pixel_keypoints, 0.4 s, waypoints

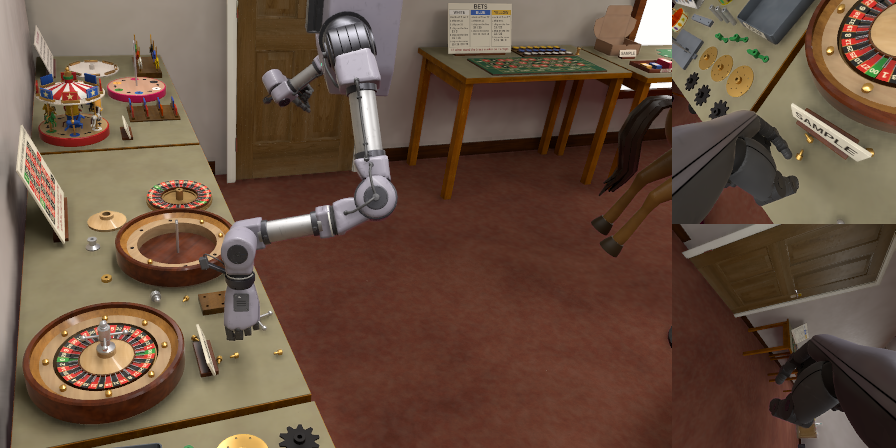R -108 -454 2521, 60 62 51, 8 -68 73, 10, tips 15 29 124, 22 64 126, 5 44 74, -11 40 66, -27 38 59. L -230 241 1515, -5 51 86, -2 -86 51, 12, tips 15 -28 124, 22 -65 125, 5 -44 74, -11 -40 66, -27 -38 59. Base. Camera 1078, 9 -86 -50

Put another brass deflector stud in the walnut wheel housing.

R452290500471328498472320502t500500500i501500500m500500500r500500500l500500500 L407605521398647504401660505t500500500i500500500m500500500r500500500l500500500 B500500500
